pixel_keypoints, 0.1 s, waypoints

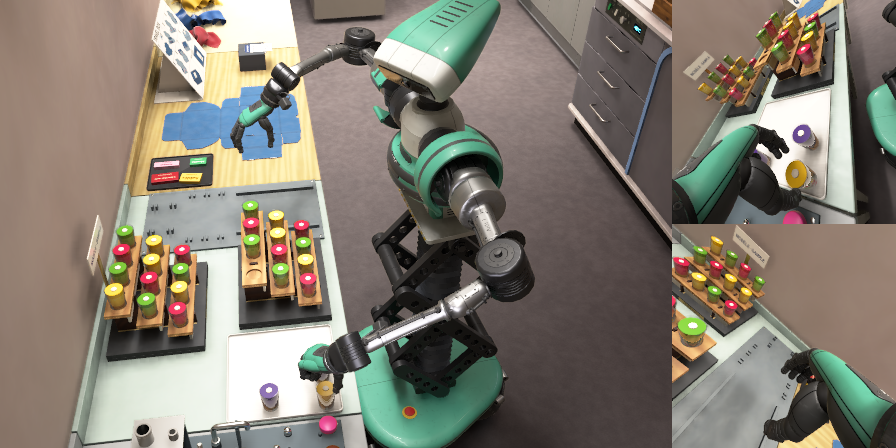R -230 -223 1936, 3 78 63, -98 15 -15, 69, tips 15 4 124, 21 89 126, 4 89 125, -13 89 122, -28 89 109. L -24 345 1502, 3 77 63, 70 44 -56, 51, tips 15 -13 125, 23 -80 126, 6 -80 126, -10 -40 66, -22 -39 59. Base. Camera 1297, -2 -77 -63

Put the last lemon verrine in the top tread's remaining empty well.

R415327500435379500401386500t500500500m500500500l500502500 L486684507501751505476722508t500500500i501500500r500499499l501500499 B501500500
